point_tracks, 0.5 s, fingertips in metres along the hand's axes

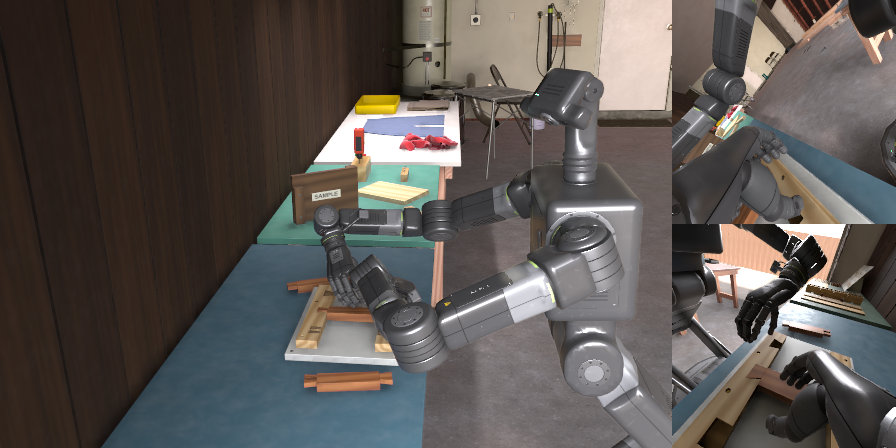R 69 182 1772, 48 85 21, -11 30 -95, 52, tips 16 13 125, 21 80 125, 4 80 126, -12 81 122, -28 83 109. L 159 225 1640, 6 82 57, -60 48 -64, 62, tips 15 -8 124, 21 -85 125, 4 -86 126, -12 -85 122, -28 -87 109. Base. Camera 842, -4 -94 -34
0: (339.4, 254.3, 1.747)
1: (362.7, 287.9, 1.806)
2: (360.6, 298.8, 1.738)
3 thumb: (0.016, 0.013, 0.125)
4 index: (0.021, 0.080, 0.125)
5 middle: (0.004, 0.080, 0.126)
6 ring: (-0.012, 0.081, 0.122)
7 little: (-0.028, 0.083, 0.109)
10: (401.3, 277.9, 1.572)
11: (392.0, 326.6, 1.614)
12: (410.5, 307.1, 1.666)
13 thumb: (0.015, -0.008, 0.124)
14 index: (0.021, -0.085, 0.125)
15 middle: (0.004, -0.086, 0.126)
16 ring: (-0.012, -0.085, 0.122)
17 little: (-0.028, -0.087, 0.109)
base: (0.000, 0.000, 0.000)

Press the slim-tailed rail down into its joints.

0: (339.4, 256.1, 1.748)
1: (362.7, 289.6, 1.807)
2: (360.6, 300.6, 1.739)
5 middle: (0.004, 0.080, 0.125)
7 little: (-0.028, 0.082, 0.109)
10: (401.9, 286.2, 1.578)
11: (392.7, 334.5, 1.620)
12: (411.0, 314.8, 1.672)
14 index: (0.021, -0.086, 0.125)
15 middle: (0.004, -0.086, 0.125)
